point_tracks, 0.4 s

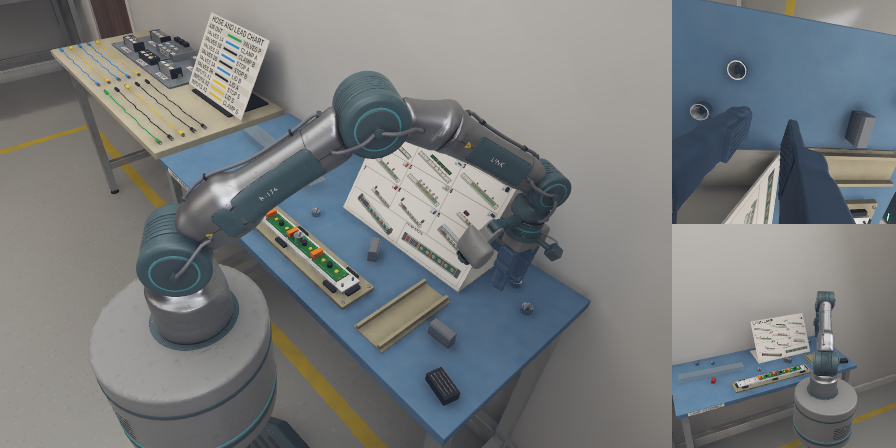R 354 124 1040, -12 80 59, -86 21 -46, 35. Base. Camera 853, 1 -77 -64
0: (518.0, 237.2, 0.969)
1: (507.7, 277.1, 1.053)
2: (489.9, 283.9, 1.027)
base: (0.000, 0.000, 0.000)

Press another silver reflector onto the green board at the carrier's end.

0: (533.6, 235.3, 1.041)
1: (523.4, 272.9, 1.124)
2: (507.1, 279.2, 1.099)
